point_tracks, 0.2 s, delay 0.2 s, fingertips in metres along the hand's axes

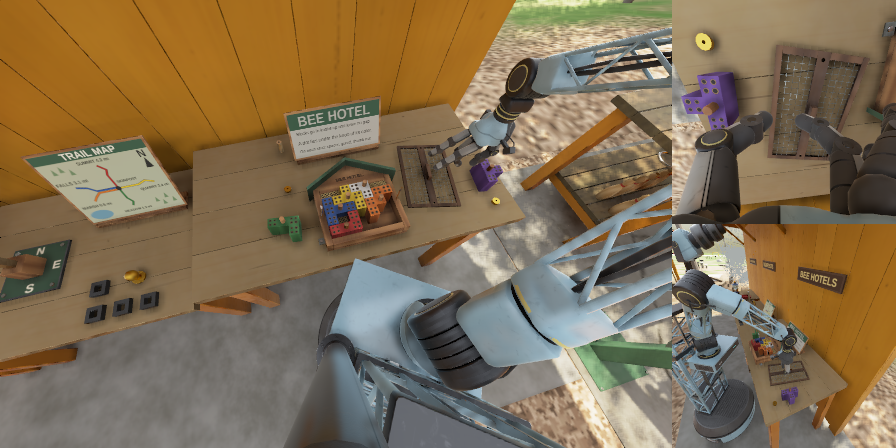R 458 -220 780, -5 45 89, -99 7 -9, 30, tips 0 -28 176, 30 124 157, 0 26 178, -30 125 157. Base. Camera 760, 0 -41 -91
0: (489.1, 131.9, 0.674)
1: (473.1, 159.7, 0.783)
2: (459.6, 160.3, 0.778)
3 thumb: (0.000, -0.028, 0.176)
4 index: (0.030, 0.124, 0.157)
5 middle: (0.000, 0.026, 0.178)
6 ring: (-0.030, 0.125, 0.157)
base: (0.000, 0.000, 0.000)

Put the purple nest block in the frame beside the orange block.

0: (516.9, 131.5, 0.687)
1: (496.8, 157.8, 0.798)
2: (484.1, 159.0, 0.793)
5 middle: (0.000, 0.026, 0.177)
6 ring: (-0.030, 0.125, 0.156)
